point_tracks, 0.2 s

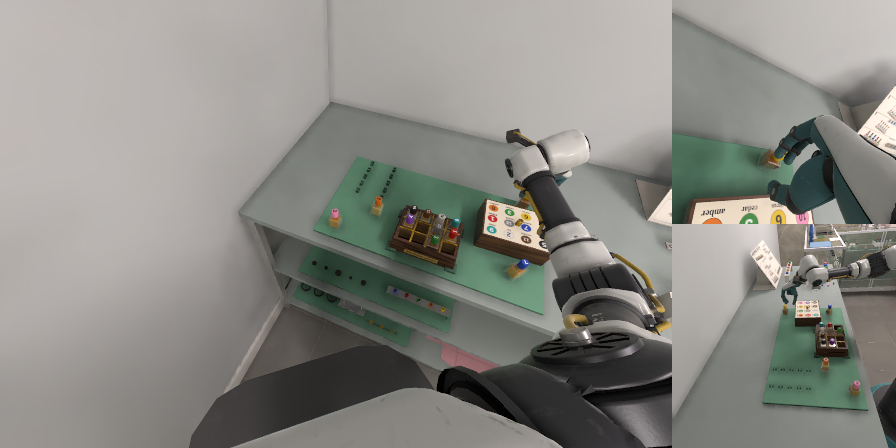R 526 -95 767, 0 60 80, 74 -53 40, 27, tips 15 25 124, 24 68 125, 7 68 125, -10 40 66, -21 39 59. Base. Camera 673, 0 -60 -80
0: (553.3, 153.7, 0.671)
1: (522.0, 192.8, 0.757)
2: (530.1, 184.5, 0.776)
3: (0.015, 0.025, 0.124)
4: (0.024, 0.068, 0.125)
5: (0.007, 0.068, 0.125)
6: (-0.010, 0.040, 0.066)
7: (-0.021, 0.039, 0.059)
base: (0.000, 0.000, 0.000)

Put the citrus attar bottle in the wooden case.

0: (562.7, 153.5, 0.687)
1: (531.3, 191.7, 0.774)
2: (538.9, 183.6, 0.792)
4: (0.024, 0.067, 0.125)
5: (0.006, 0.067, 0.125)
